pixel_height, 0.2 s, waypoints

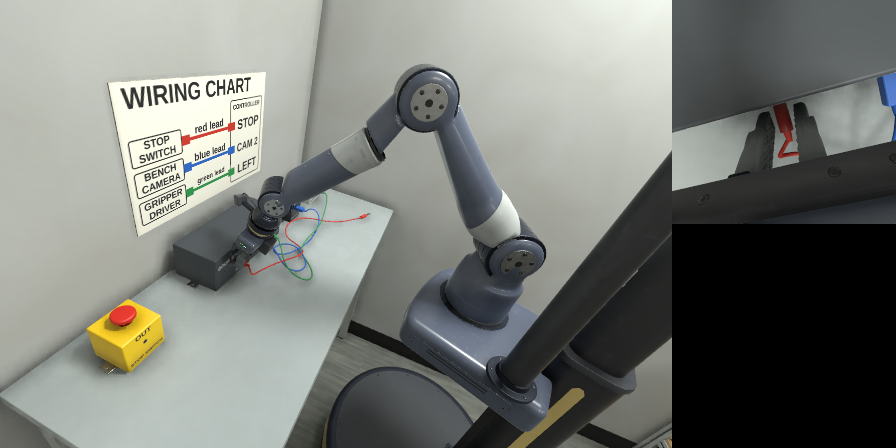R -138 522 596, -32 94 12, 35 -1 94, 21. Base. Camera 576, 10 53 84, 98 -18 0

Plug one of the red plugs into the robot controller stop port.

R242259054500500500505 B500500500
